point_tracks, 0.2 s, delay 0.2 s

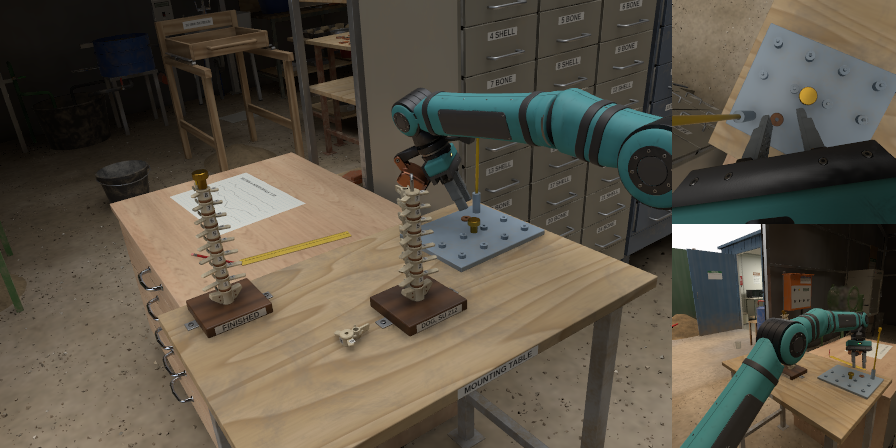R 283 -52 1283, 50 84 22, -35 43 -83, 35. Camera 605, -10 -90 -43
0: (437.4, 153.1, 1.256)
1: (464.4, 194.7, 1.306)
2: (460.2, 204.6, 1.260)

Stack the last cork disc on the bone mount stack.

0: (440.0, 162.2, 1.272)
1: (466.3, 200.4, 1.330)
2: (466.6, 210.6, 1.281)
